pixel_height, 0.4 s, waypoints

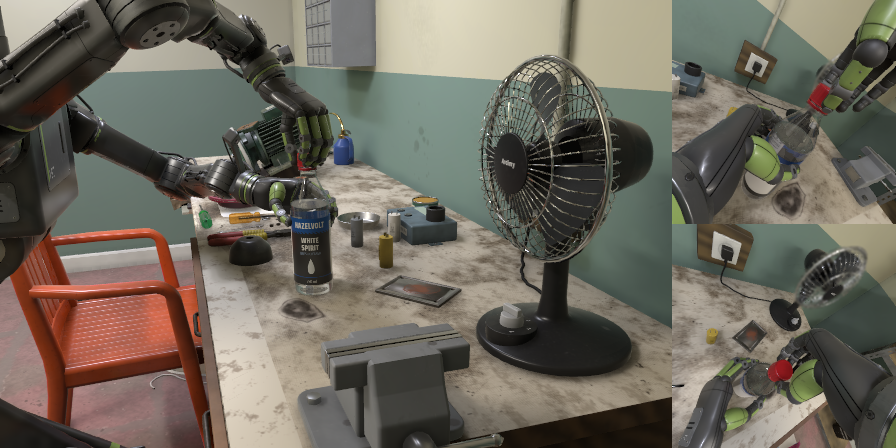R -53 170 1000, 1 100 1, 88 -1 -47, 25, tips 9 26 124, 22 66 125, 3 65 125, -12 61 122, -28 63 109. L -58 272 1002, 35 33 -88, -94 11 -33, 61, tips 14 -12 124, 21 -88 126, 4 -88 125, -12 -84 122, -28 -85 109. Camera 409, -1 28 96, 100 3 0

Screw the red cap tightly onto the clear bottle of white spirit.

R307157238500501500485t518533487i498482493m501489496r500500500l500500500 L306215136500499500485t498477496i500512500m500509499r501505499l500500500
